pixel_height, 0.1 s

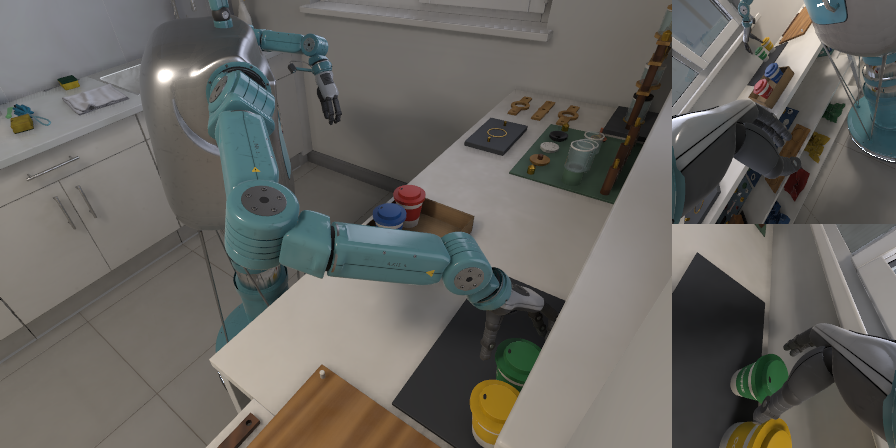R 256 611 415, 9 97 -24, 95 -1 31, 96, tips 15 -10 124, 21 104 125, 4 104 125. L -64 580 1262, 0 100 0, -44 0 90, 29, tips 15 -25 124, 21 -69 125, 4 -69 125. Base. Camera 743, -5 63 78, 100 7 0

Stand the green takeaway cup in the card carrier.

R521351120500507500500t500500500i500500500m500500500 L328117164500500500501t500500500i500500500m500500500 B500500500
